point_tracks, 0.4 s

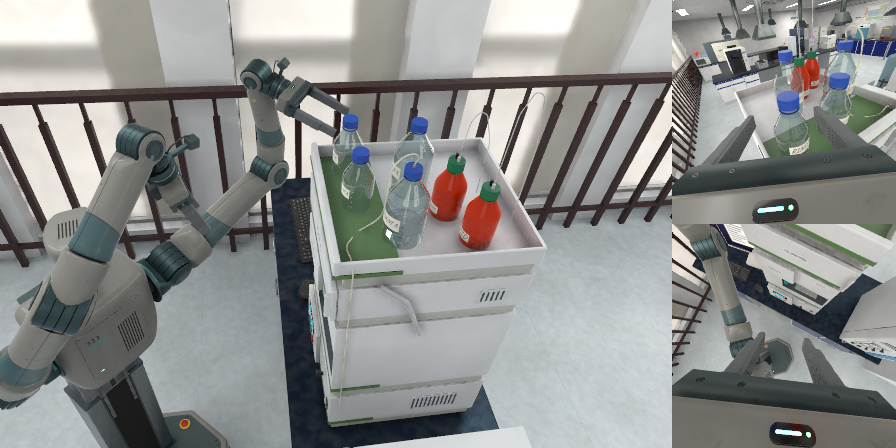R -318 -17 1209, 20 52 83, 47 69 -54, 70. L 6 -288 1454, 88 48 3, -32 63 -71, 109. Camera 2625, 5 -72 -70
0: (173.5, 185.8, 1.109)
1: (191.1, 202.6, 1.233)
2: (203.9, 229.2, 1.184)
10: (299.3, 98.7, 1.451)
11: (329.6, 131.3, 1.408)
12: (344.4, 108.6, 1.499)

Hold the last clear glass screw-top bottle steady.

0: (174.2, 185.5, 1.110)
1: (191.6, 202.3, 1.235)
2: (204.5, 229.0, 1.186)
10: (294.3, 105.9, 1.520)
11: (314.3, 139.6, 1.462)
12: (339.0, 119.0, 1.542)
